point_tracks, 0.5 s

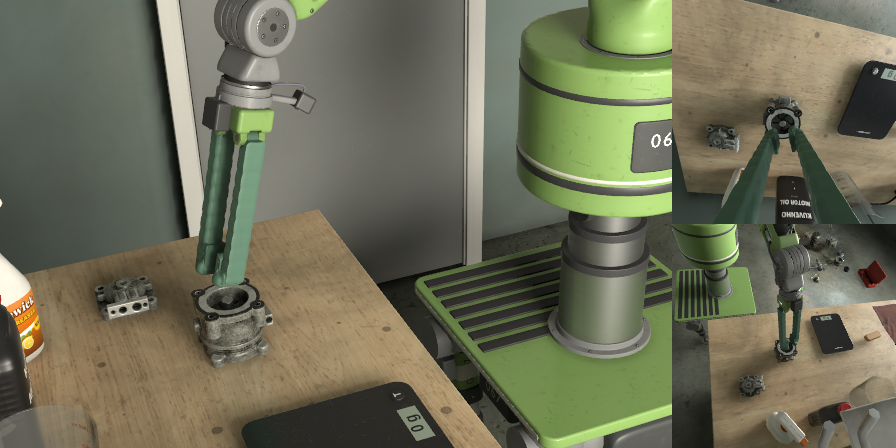R -150 53 1360, -17 93 32, 61 35 -71, 20. Camera 833, -5 -87 -49
0: (231.7, 176.2, 1.321)
1: (211.3, 257.9, 1.374)
2: (227.6, 269.5, 1.346)

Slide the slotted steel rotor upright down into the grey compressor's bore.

0: (227.4, 135.5, 1.293)
1: (194.4, 212.1, 1.367)
2: (236.3, 240.3, 1.297)
